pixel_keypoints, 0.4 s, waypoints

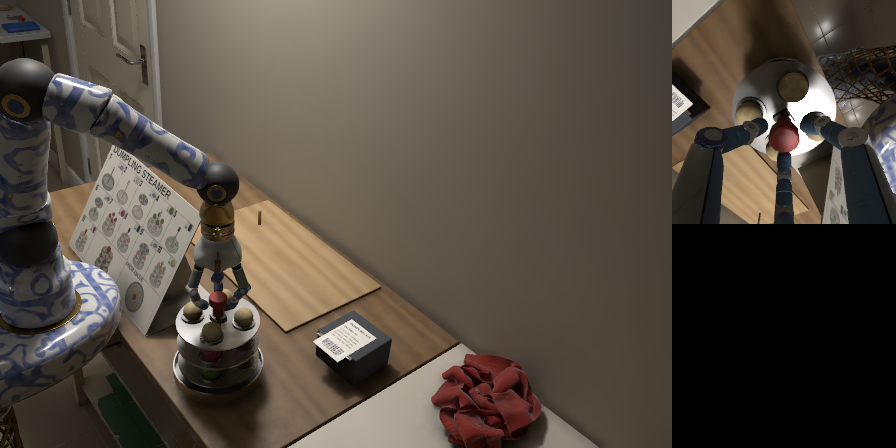R -227 141 1242, -9 84 54, -93 -27 27, 43, tips 0 -29 147, 26 15 147, -26 15 147. Base. Camera 1861, 9 -84 -53

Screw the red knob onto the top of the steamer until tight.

R382531499391612502374603497t500508500i493497500m508495500 B500500500
